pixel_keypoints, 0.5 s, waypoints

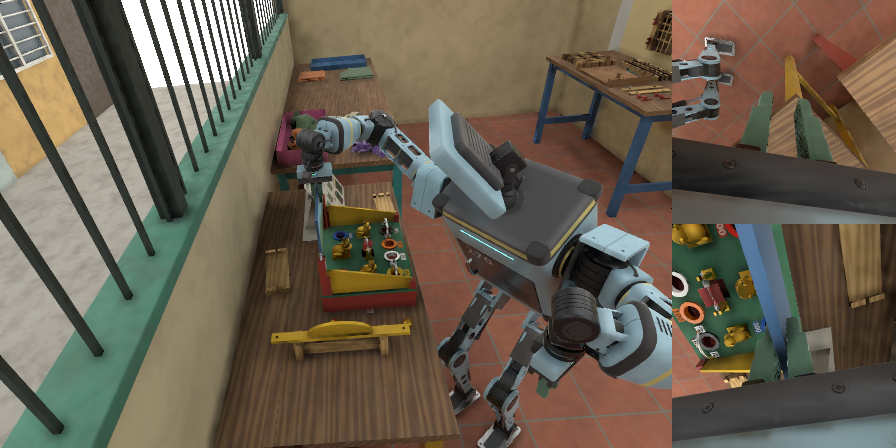R -61 -87 1383, 9 81 58, -100 8 3, 8. L 420 322 807, 9 81 58, -81 40 -43, 22. Base. Camera 1065, -8 -81 -58

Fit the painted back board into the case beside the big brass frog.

R480447536486491535481491534 L723683500
